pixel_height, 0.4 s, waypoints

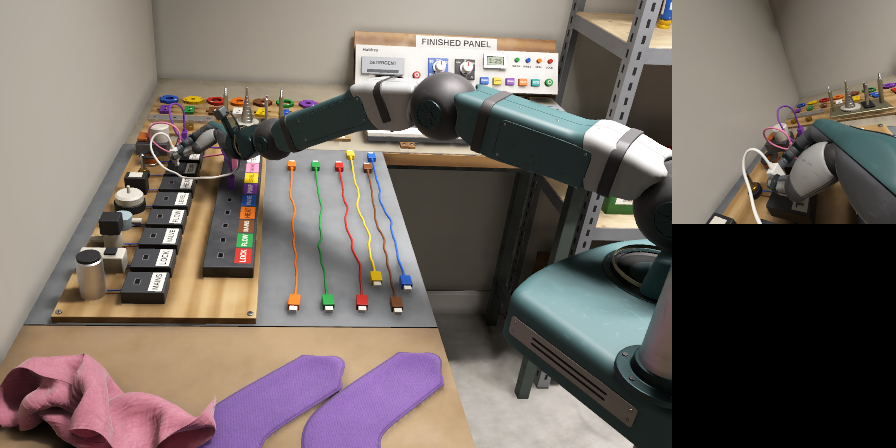R -281 539 1211, -88 47 -5, -7 -3 100, 5, tips 16 33 124, 16 61 125, 7 45 62. Base. Camera 608, 3 49 87, 100 -6 0

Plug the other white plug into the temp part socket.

R177151069500500500495t501514496i502488496m500499501 B500500501
